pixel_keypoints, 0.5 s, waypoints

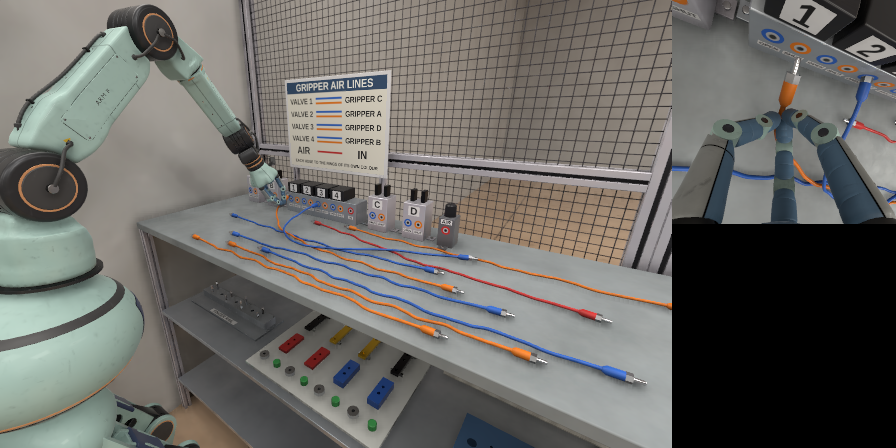R -198 -78 1111, 40 73 55, 65 20 -73, 0, tips 0 -13 147, 9 1 150, 0 0 146. Base. Camera 366, -2 -94 -34

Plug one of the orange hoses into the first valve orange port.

R426426502442465507446467499t500513494i474490483m516490488 B500500500
